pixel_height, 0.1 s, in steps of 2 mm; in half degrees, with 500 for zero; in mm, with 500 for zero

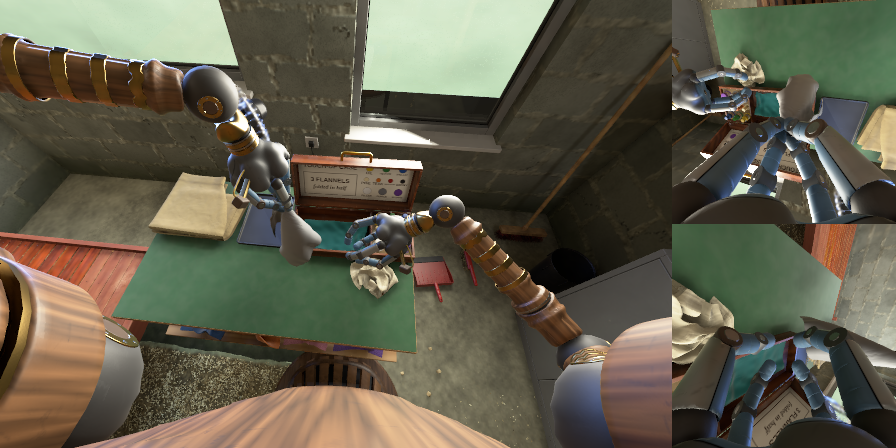R 57 709 354, -76 64 -5, -50 -54 67, 43, tips 0 -32 179, 32 0 179, 0 31 179, -31 0 179. L -128 513 386, 25 97 -2, -73 17 -66, 0, tips 0 11 181, 10 1 182, -1 -8 183, -14 -2 179. Camera 1708, 0 85 53, 100 0 0

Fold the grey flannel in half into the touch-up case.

R354249500500500500499i500500500r501500500 L283202597t500483490i477499487m501524487r518502490
